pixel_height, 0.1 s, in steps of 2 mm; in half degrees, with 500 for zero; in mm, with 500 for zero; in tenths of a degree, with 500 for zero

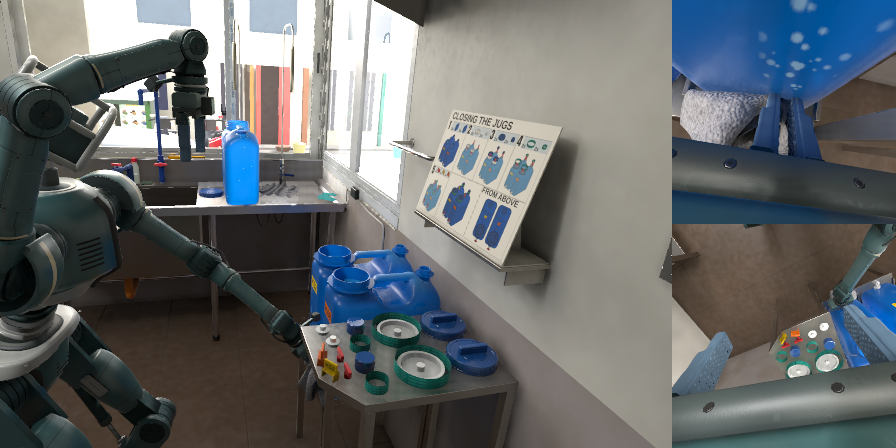R -296 166 934, 0 100 0, -5 0 100, 110. L 9 864 1189, 65 74 18, 26 0 -97, 9. Base. Camera 1482, 2 32 95, 100 -6 0

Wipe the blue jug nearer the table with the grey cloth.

R193150658 L325353323500501500496 B500500500
